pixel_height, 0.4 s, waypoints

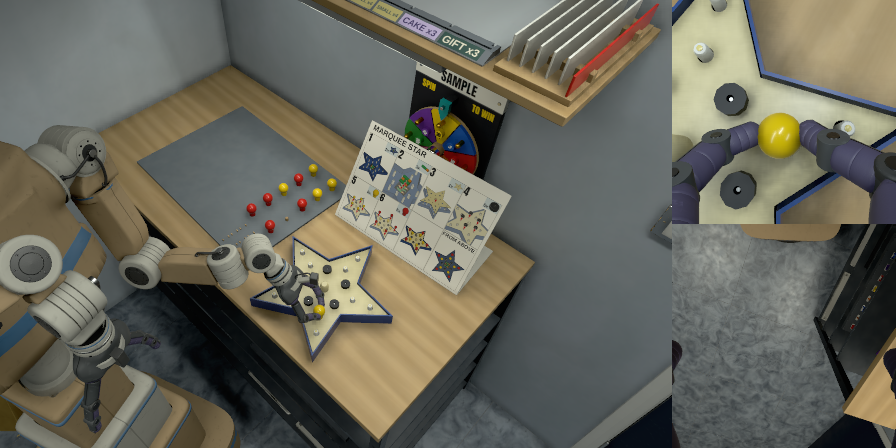R -325 795 327, 0 100 0, 41 0 91, 126, tips 0 -74 146, 0 74 147. L -30 1095 630, 54 83 -11, -22 1 -98, 20, tips 0 16 144, 0 -21 145. Base. Camera 1158, 1 77 64, 100 -1 0

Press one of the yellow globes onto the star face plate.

R126379363500500500500 L317308066499500501485t500462474i500556455 B500500500
